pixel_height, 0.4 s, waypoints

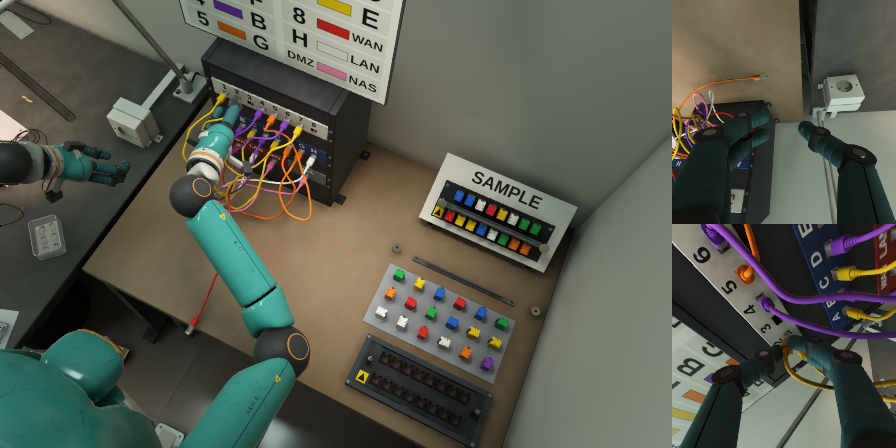R -173 867 663, 17 22 96, -57 82 -9, 12, tips 0 -7 145, 12 12 145, -12 33 147. L -421 974 599, 38 78 50, -79 -1 62, 31, tips 0 25 145, 12 -24 147, -12 -24 146. Base. Camera 1171, 3 90 43, 100 -3 0

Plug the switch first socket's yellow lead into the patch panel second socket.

R229106298518516494488t500514493i500477488m500500500 L112161196500500500499t500500500i500500500m500500500 B500500500
